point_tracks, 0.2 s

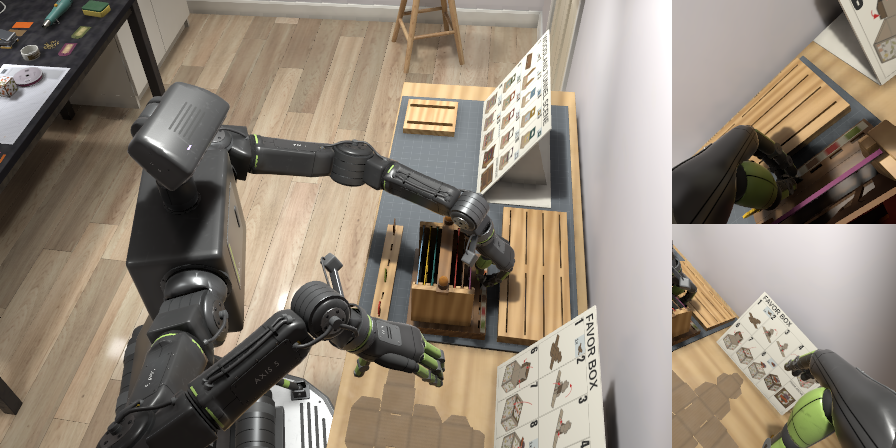R 96 225 1071, 7 67 74, 100 -10 -1, 96, tips 15 -12 123, 21 106 124, 4 106 125, -13 107 122, -28 104 102. L 342 125 1565, -17 58 80, -96 -27 -1, 0, tips 15 -39 124, 24 -53 125, 7 -54 126, -10 -41 61, -21 -40 55. Base. Camera 1332, -7 -67 -74
0: (395.6, 323.7, 0.982)
1: (359.1, 370.0, 1.071)
2: (432.6, 363.0, 1.071)
3: (0.015, -0.012, 0.123)
4: (0.021, 0.106, 0.124)
5: (0.004, 0.106, 0.125)
6: (-0.013, 0.107, 0.122)
7: (-0.028, 0.104, 0.102)
10: (503.1, 248.8, 1.470)
11: (479.8, 276.4, 1.565)
12: (488.2, 278.7, 1.565)
13: (0.015, -0.039, 0.124)
14: (0.024, -0.053, 0.125)
15: (0.007, -0.054, 0.126)
16: (-0.010, -0.041, 0.061)
17: (-0.021, -0.040, 0.055)
base: (0.000, 0.000, 0.000)

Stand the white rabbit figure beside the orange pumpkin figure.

0: (395.7, 323.4, 0.982)
1: (359.1, 369.8, 1.071)
2: (432.6, 362.8, 1.071)
10: (501.8, 246.7, 1.480)
11: (478.0, 276.2, 1.571)
12: (486.3, 278.5, 1.572)
13: (0.016, -0.044, 0.123)
14: (0.024, -0.051, 0.125)
15: (0.006, -0.051, 0.124)
16: (-0.010, -0.042, 0.061)
17: (-0.021, -0.040, 0.054)
